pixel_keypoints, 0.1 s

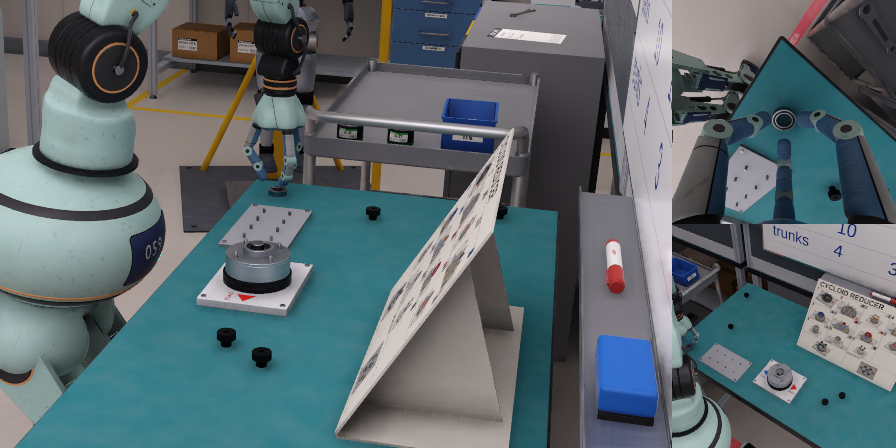R -106 -91 2027, -5 94 34, 100 7 -5, 34, tips 0 -25 147, 22 13 147, -22 13 147. Base. Camera 656, 5 -94 -34

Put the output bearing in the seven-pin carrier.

R443328500424423500457425500t500500500i500500500m500500500 B500500500
